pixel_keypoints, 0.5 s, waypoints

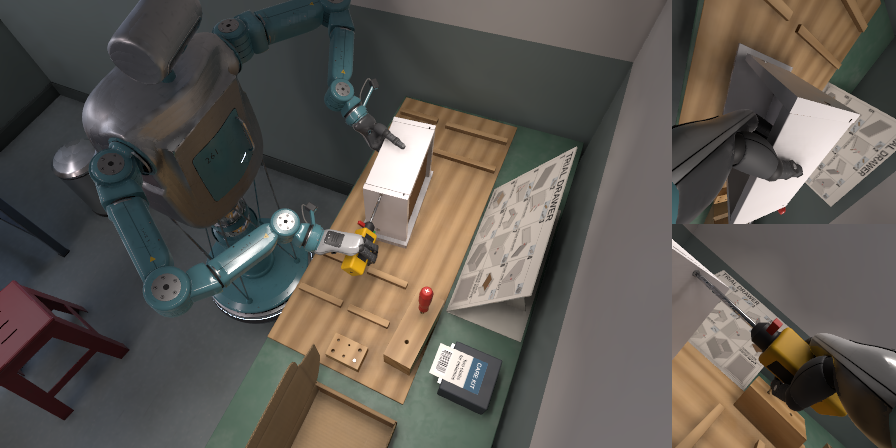R 81 87 1095, 61 52 60, 73 -6 -68, 0, tips 19 42 120, 22 50 114, 5 37 100. L 169 -194 1207, 66 51 -55, -22 -57 -79, 9, tips 18 -31 127, 22 -55 125, 5 -55 123. Base. Camera 1172, -11 -51 -85

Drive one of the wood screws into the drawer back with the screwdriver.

R505508503531547503537547504t505530482i496482488m501490483 L530364498561388499561395493t497481495i498512495m500509495
